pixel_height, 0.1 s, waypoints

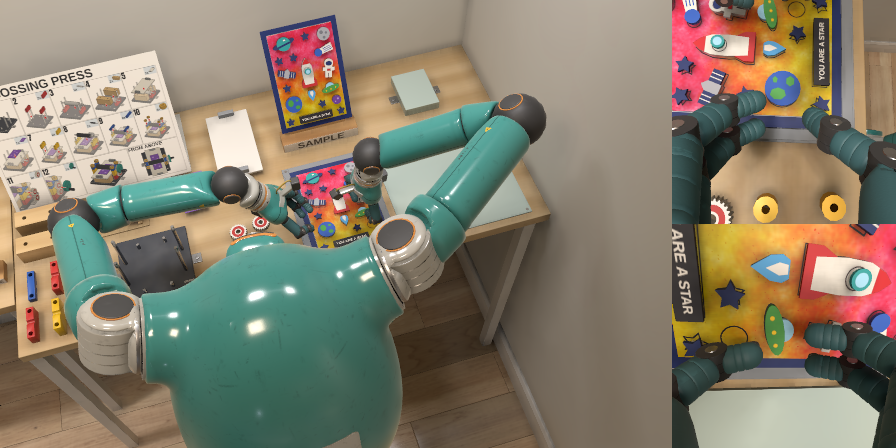R 2 1348 879, -7 99 14, -43 -16 89, 27, tips 0 -23 129, 12 21 131, -12 21 131. L -123 1302 818, 56 81 16, 27 0 -96, 26, tips 0 22 145, 12 -21 146, -12 -21 147. Base. Camera 1381, -4 85 53, 100 4 0

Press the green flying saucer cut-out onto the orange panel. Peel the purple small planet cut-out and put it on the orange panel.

R366201036499492499501t500500500i500501500m500501500 L305218079500499500501t500500500i500499500m500500500 B501500500
